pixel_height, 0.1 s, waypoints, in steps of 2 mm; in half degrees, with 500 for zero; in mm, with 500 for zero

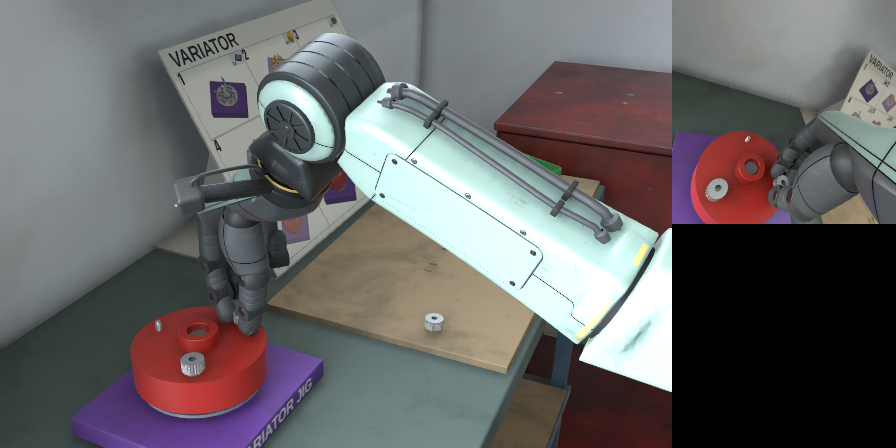R -87 385 621, 0 100 0, -48 0 88, 9, tips 20 42 149, 31 70 150, 8 72 150, -13 48 73. Camera 1278, 0 43 90, 100 0 0

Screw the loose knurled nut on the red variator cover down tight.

R243307447500535500491t502519493i498491497m500490496r500501498
